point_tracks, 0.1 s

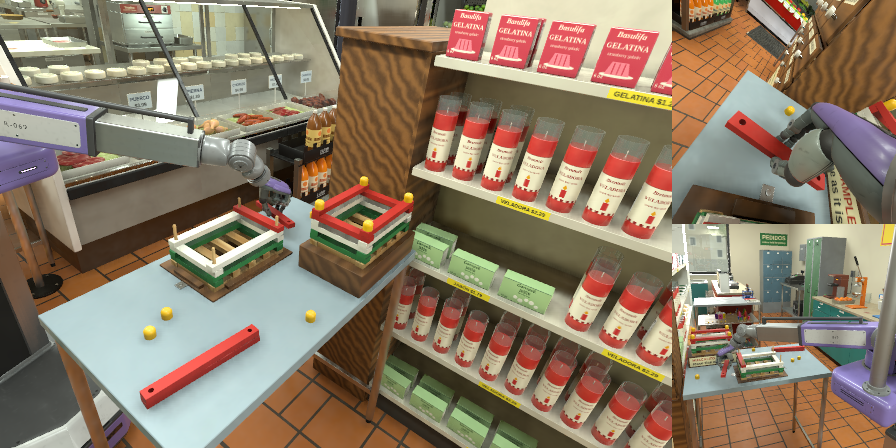R -187 -40 1207, -9 86 50, 74 -28 61, 19, tips 15 30 122, 24 64 123, 6 65 123, -8 29 70, -16 31 61. Base. Camera 656, 9 -86 -50
0: (273.7, 173.1, 1.147)
1: (267.7, 211.4, 1.195)
2: (278.5, 208.1, 1.219)
3: (0.015, 0.030, 0.122)
4: (0.024, 0.064, 0.123)
5: (0.006, 0.065, 0.123)
6: (-0.008, 0.029, 0.070)
7: (-0.016, 0.031, 0.061)
base: (0.000, 0.000, 0.000)

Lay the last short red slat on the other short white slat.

0: (271.3, 153.9, 1.106)
1: (267.4, 193.8, 1.159)
2: (274.2, 191.8, 1.174)
3: (0.017, 0.047, 0.115)
4: (0.023, 0.055, 0.121)
5: (0.006, 0.056, 0.120)
6: (-0.008, 0.028, 0.066)
7: (-0.016, 0.031, 0.058)
